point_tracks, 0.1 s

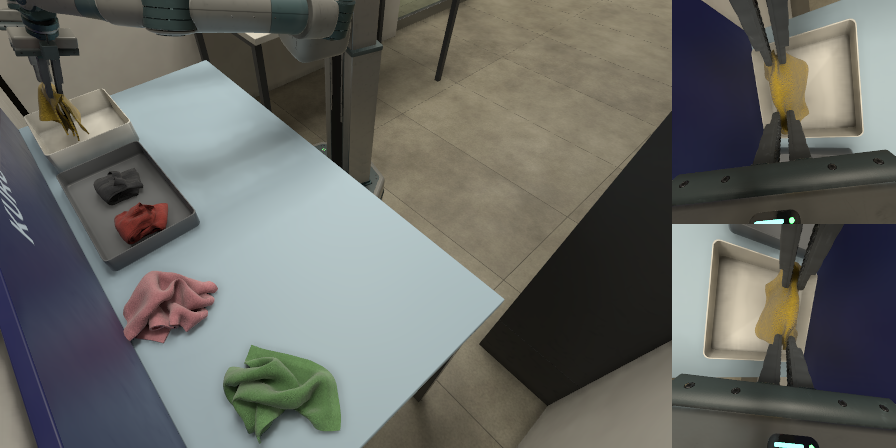R -823 -414 1053, -9 86 51, -71 30 -63, 9. L -757 -355 1005, -36 61 71, 72 -30 63, 11. Base. Camera 765, 0 -62 -79
0: (29.0, 28.3, 0.992)
1: (49.1, 75.8, 1.062)
2: (36.8, 76.3, 1.044)
10: (45.3, 49.1, 0.920)
11: (60.3, 90.4, 1.015)
12: (46.6, 91.3, 0.995)
base: (0.000, 0.000, 0.000)

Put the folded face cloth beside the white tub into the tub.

0: (24.1, 35.5, 0.995)
1: (42.1, 82.5, 1.062)
2: (31.0, 82.8, 1.046)
10: (39.7, 56.7, 0.924)
11: (52.4, 97.5, 1.014)
12: (41.0, 98.1, 0.998)
